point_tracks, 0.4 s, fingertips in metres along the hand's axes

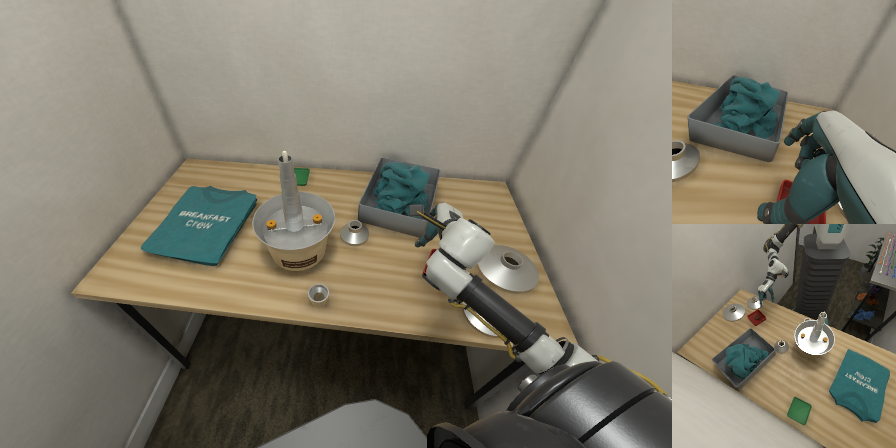R 229 13 743, -22 35 91, 48 -77 42, 51, tips 15 1 124, 15 91 125, 6 44 74, -10 40 66, -22 39 60. Base. Head -23 46. Camera 751, 0 -70 -72
0: (452.0, 209.4, 0.634)
1: (419.4, 239.0, 0.728)
2: (429.2, 217.3, 0.757)
3 thumb: (0.015, 0.001, 0.124)
4 index: (0.015, 0.091, 0.125)
5 middle: (0.006, 0.044, 0.074)
6 ring: (-0.010, 0.040, 0.066)
7 little: (-0.022, 0.039, 0.060)
base: (0.000, 0.000, 0.000)
head: (-0.399, 0.799)

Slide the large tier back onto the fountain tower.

0: (475.7, 229.3, 0.651)
1: (440.6, 249.7, 0.756)
2: (456.8, 231.8, 0.775)
3 thumb: (0.015, 0.002, 0.124)
4 index: (0.015, 0.092, 0.125)
7 little: (-0.021, 0.039, 0.060)
head: (-0.397, 0.799)
